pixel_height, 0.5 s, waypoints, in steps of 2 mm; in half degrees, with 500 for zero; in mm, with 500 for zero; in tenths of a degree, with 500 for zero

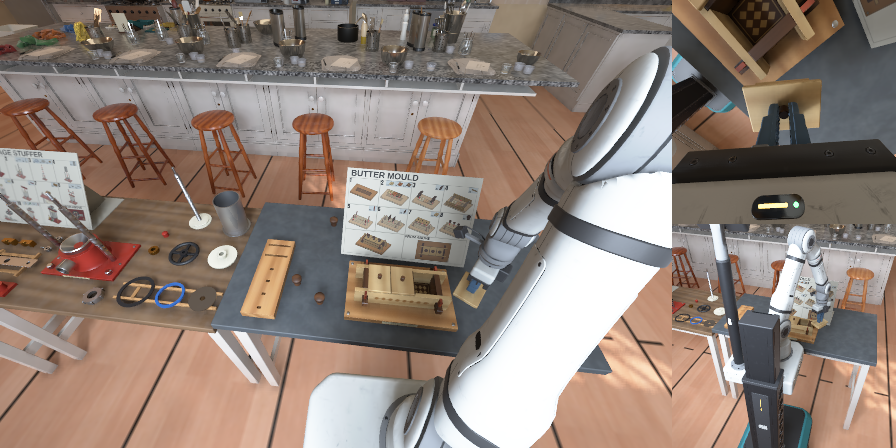R 361 620 369, 1 100 -1, 65 0 76, 11. Base. Camera 1563, 0 72 69, 100 0 0

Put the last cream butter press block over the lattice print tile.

R432273468500437501489 B500500500
